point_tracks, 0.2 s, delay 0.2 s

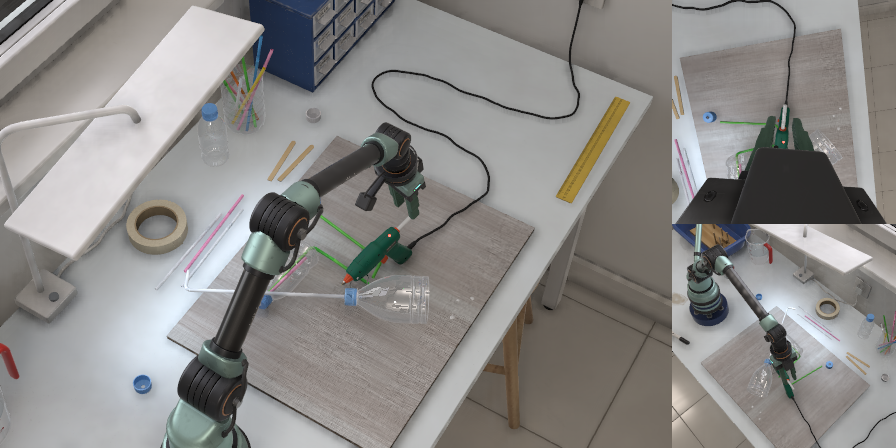R 122 -31 1937, 15 42 90, 69 60 -40, 24. Camera 1673, 0 -62 -79
0: (398.2, 173.5, 1.830)
1: (396.1, 197.6, 1.946)
2: (414.5, 212.9, 1.929)

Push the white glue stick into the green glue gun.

0: (393.8, 157.9, 1.776)
1: (395.2, 178.3, 1.894)
2: (414.1, 194.0, 1.878)
